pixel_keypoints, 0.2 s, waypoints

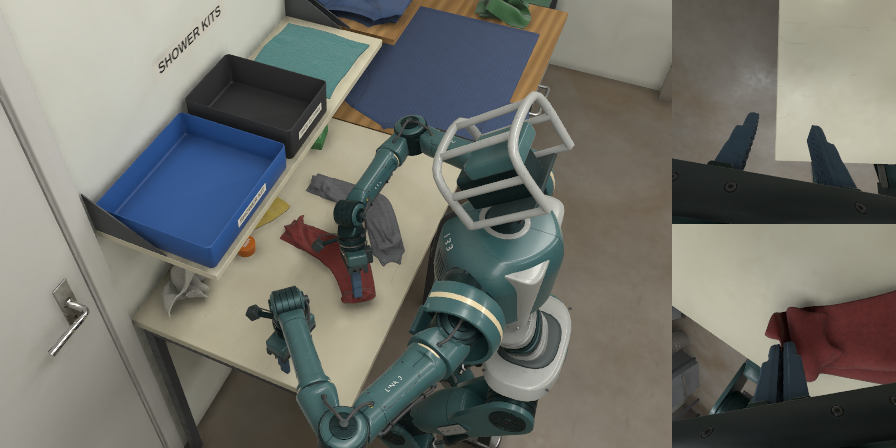R 53 167 1738, 10 92 37, -17 -35 92, 3. L -92 294 1541, 2 65 76, 57 -63 53, 52. Base. Camera 2255, -1 -65 -76

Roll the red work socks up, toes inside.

R513522514520594501518589506 L454653500 B500500500
